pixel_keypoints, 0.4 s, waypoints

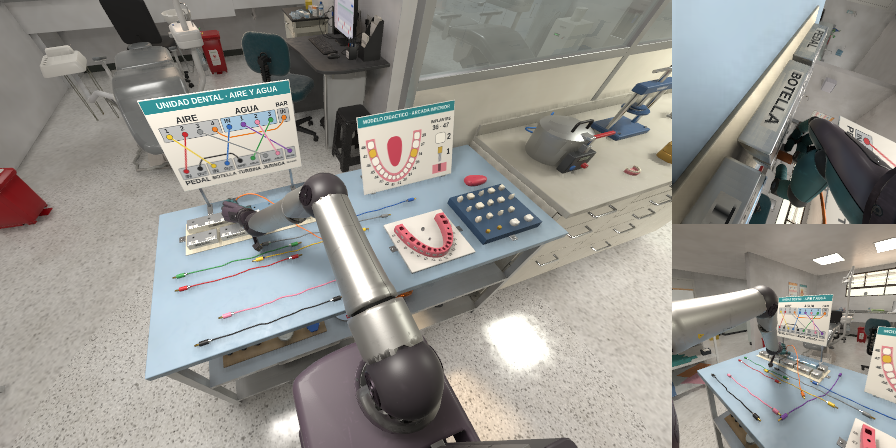R -366 -64 1021, -5 -44 90, -100 10 -1, 11, tips 18 28 107, 17 66 108, 6 43 72, -10 40 63, -22 39 58. Base. Camera 1606, 0 -64 -77

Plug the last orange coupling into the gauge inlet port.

R392497436405477445399478445t500500500i500500500m500500501r500500503l501500501
